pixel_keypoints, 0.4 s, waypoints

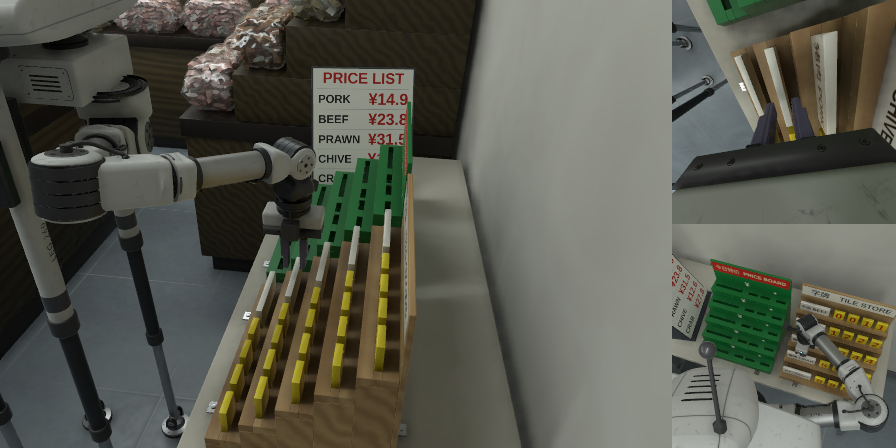R -82 74 1029, -3 85 53, 99 9 -9, 22. Base. Camera 783, 3 -84 -54

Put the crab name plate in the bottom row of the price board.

R456509532
